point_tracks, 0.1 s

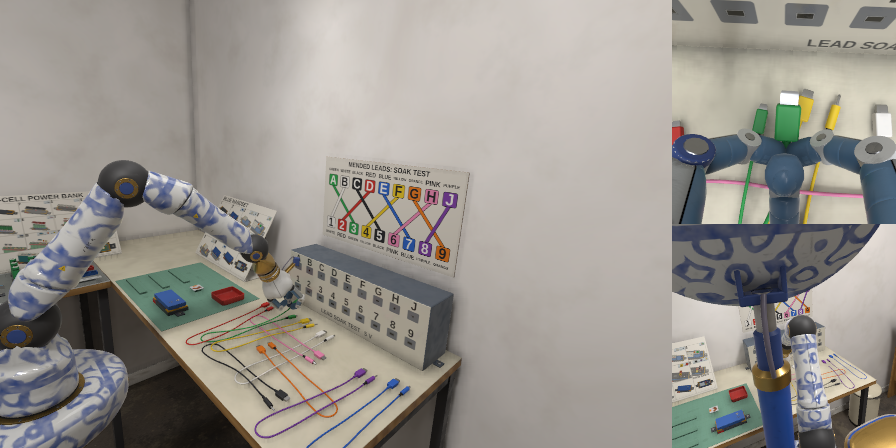R -135 253 1057, 31 75 58, 35 48 -80, 9, tips 0 -8 133, 7 6 133, 18 -10 96. Base. Camera 561, 6 -97 -24
0: (274.0, 280.7, 0.987)
1: (289.1, 303.5, 1.069)
2: (291.5, 310.0, 1.045)
3: (0.000, -0.008, 0.133)
4: (0.007, 0.006, 0.133)
5: (0.018, -0.010, 0.096)
base: (0.000, 0.000, 0.000)

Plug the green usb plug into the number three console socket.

0: (284.2, 286.0, 0.996)
1: (299.2, 306.8, 1.080)
2: (301.3, 311.4, 1.065)
3: (0.000, -0.005, 0.130)
4: (0.003, 0.002, 0.129)
